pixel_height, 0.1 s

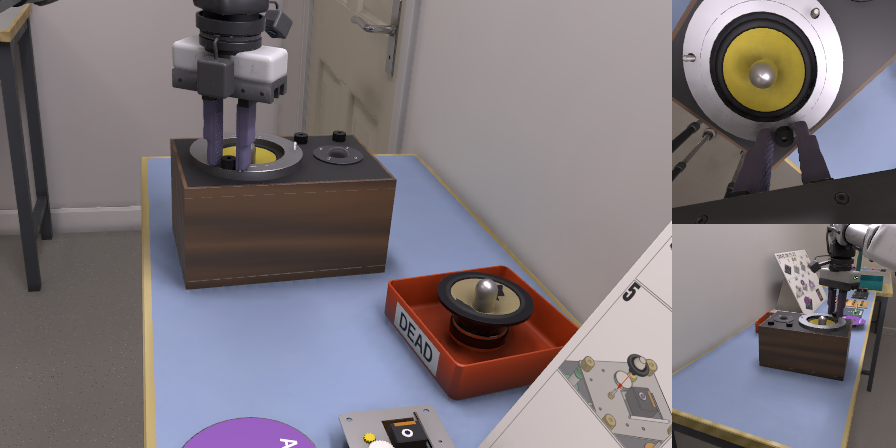R -95 280 722, 0 100 1, 96 0 -29, 23. Base. Camera 433, 4 44 90, 100 -8 0

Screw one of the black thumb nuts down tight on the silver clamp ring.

R228154153500501500509
